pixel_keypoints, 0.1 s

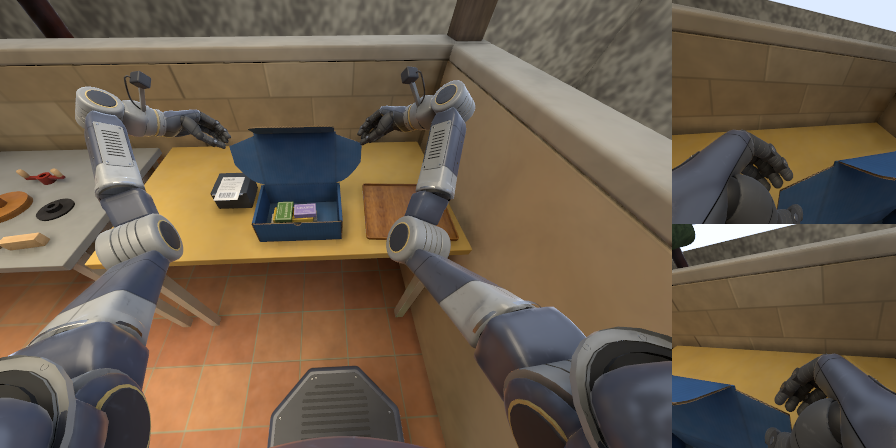R 79 -248 637, -73 46 51, -4 -77 63, 25, tips 15 27 125, 21 67 126, 4 67 125, -12 68 122, -27 70 109. L -317 -235 626, 73 41 55, 4 77 -63, 26, tips 15 -26 124, 21 -67 125, 4 -67 126, -12 -69 121, -27 -70 109. Base. Head -2 50. Camera 582, 0 -63 -77

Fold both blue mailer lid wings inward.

R562323508527374511526364503t500506498i500497499m500499500r500496500l500496500 L341330507386378511390368502t501491498i500505499m500504499r500505501l500504500 B500500500 E499500
